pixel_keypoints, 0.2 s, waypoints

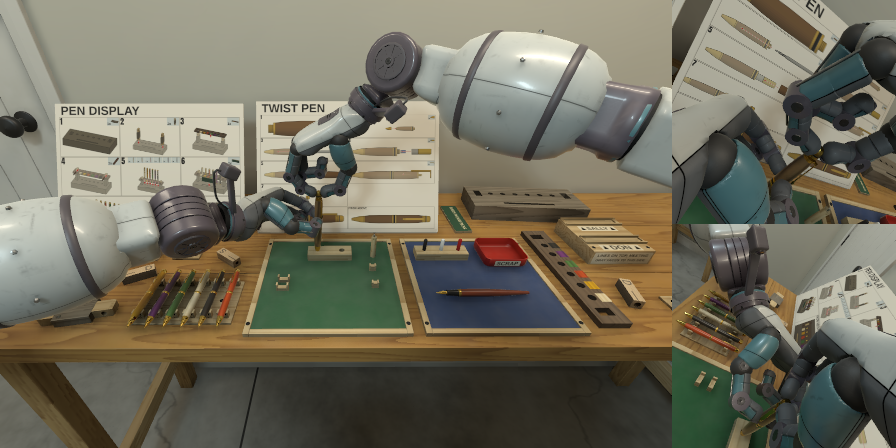R -33 -53 608, -5 82 57, -99 -12 8, 0, tips 24 44 133, 28 70 135, 9 55 83. L -29 -3 638, 90 31 29, 13 45 -88, 0, tips 24 -43 133, 27 -71 136, 9 -55 79. Base. Head 0 32. Camera 422, 0 -84 -53

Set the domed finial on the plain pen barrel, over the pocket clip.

R483363499488459497478455505t501506498i501495498m500501497 L425466500485500500484493500t505480491i505522486m500500501 B500500500 E500500
